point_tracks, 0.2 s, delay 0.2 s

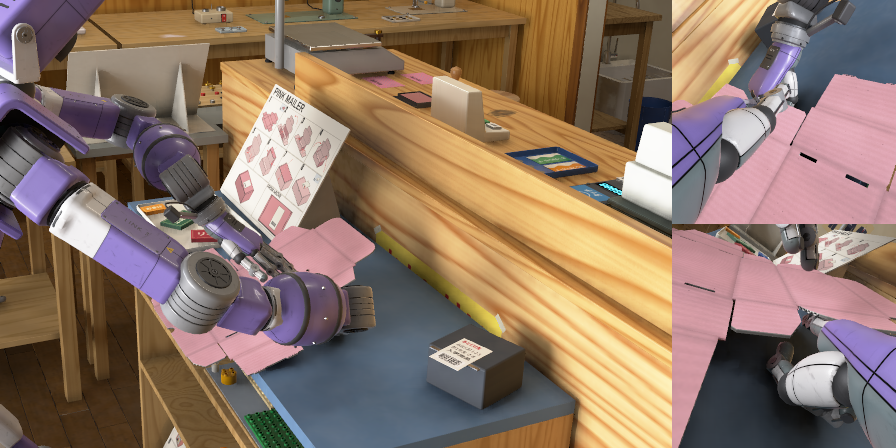R -14 219 1832, -7 76 65, -13 -65 75, 0, tips 41 81 90, 29 147 92, 6 38 67, -9 35 62. L -176 115 1825, -3 93 38, -98 -9 16, 29, tips 59 -103 74, 26 -141 101, 4 -152 103, -17 -144 99. Base. Camera 1670, 3 -93 -37
0: (332.1, 295.7, 1.754)
1: (328.3, 345.9, 1.825)
2: (327.0, 337.8, 1.839)
3: (0.041, 0.081, 0.090)
4: (0.029, 0.147, 0.092)
5: (0.006, 0.038, 0.067)
6: (-0.009, 0.035, 0.062)
10: (238.4, 225.3, 1.780)
11: (226.3, 284.5, 1.828)
12: (252.0, 287.1, 1.821)
13: (0.059, -0.103, 0.074)
14: (0.026, -0.141, 0.101)
15: (0.004, -0.152, 0.103)
16: (-0.017, -0.144, 0.099)
base: (0.000, 0.000, 0.000)

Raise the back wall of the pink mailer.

0: (332.1, 295.6, 1.754)
1: (328.3, 345.8, 1.825)
2: (326.9, 337.8, 1.839)
4: (0.024, 0.151, 0.086)
10: (217.0, 241.8, 1.788)
11: (211.7, 301.9, 1.836)
12: (237.5, 300.9, 1.832)
13: (0.056, -0.103, 0.075)
14: (0.027, -0.143, 0.097)
15: (0.004, -0.153, 0.102)
16: (-0.018, -0.144, 0.098)
